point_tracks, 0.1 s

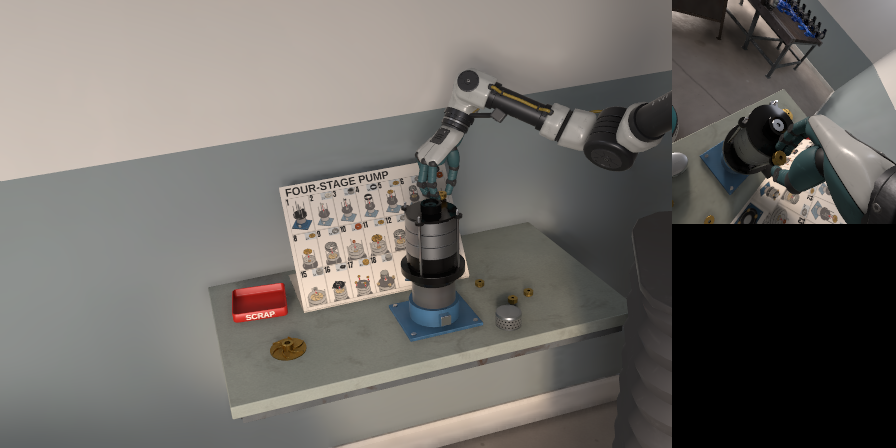R 228 -69 1506, 9 90 43, -83 31 -47, 23, tips 16 27 124, 24 65 125, 6 65 125, -10 43 56, -22 42 51. Base. Camera 880, -9 -90 -43
0: (438.5, 138.3, 1.455)
1: (447.5, 188.2, 1.516)
2: (432.6, 193.9, 1.496)
3: (0.016, 0.027, 0.124)
4: (0.024, 0.065, 0.125)
5: (0.006, 0.065, 0.125)
6: (-0.010, 0.043, 0.056)
7: (-0.022, 0.042, 0.051)
base: (0.000, 0.000, 0.000)

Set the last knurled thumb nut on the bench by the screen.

0: (438.8, 138.3, 1.454)
1: (450.6, 189.7, 1.507)
2: (430.4, 192.6, 1.503)
4: (0.024, 0.066, 0.125)
5: (0.006, 0.067, 0.125)
6: (-0.010, 0.040, 0.059)
7: (-0.021, 0.039, 0.054)
